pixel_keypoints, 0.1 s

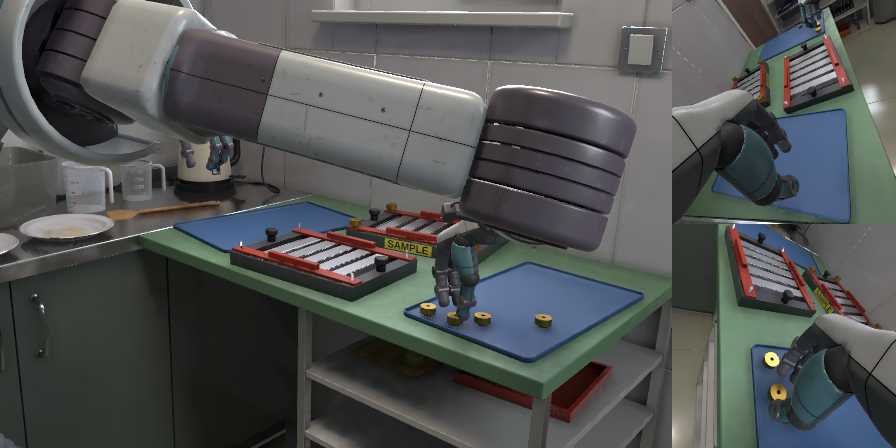R 196 127 1167, -3 96 27, -25 -27 93, 35, tips 22 30 153, 30 86 155, 5 85 154. L -311 -147 1653, -2 96 27, -94 -11 33, 35, tips 21 -30 154, 30 -85 154, 5 -86 154. Base. Camera 477, 2 -96 -27

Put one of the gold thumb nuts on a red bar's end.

R623522502625636500610615504t499499500i500500500m500500500 L364327500357403499375406501i500501500m500501500 B500500500
